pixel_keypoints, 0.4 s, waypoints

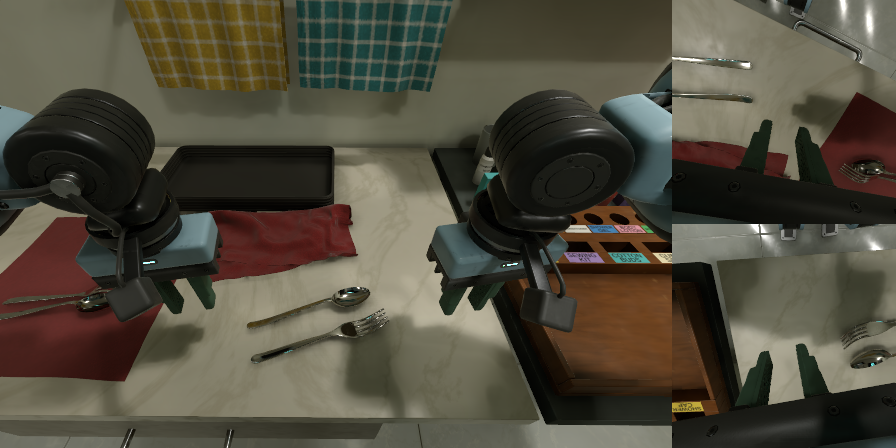R 157 96 357, 1 71 71, -99 12 -11, 28. L -179 95 358, 0 71 70, -99 12 -12, 28. Base. Head 0 45. Camera 1203, 0 -71 -71

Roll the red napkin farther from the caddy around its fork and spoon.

R663515500643609500606618500 L312513500336616500376607500 B500510500
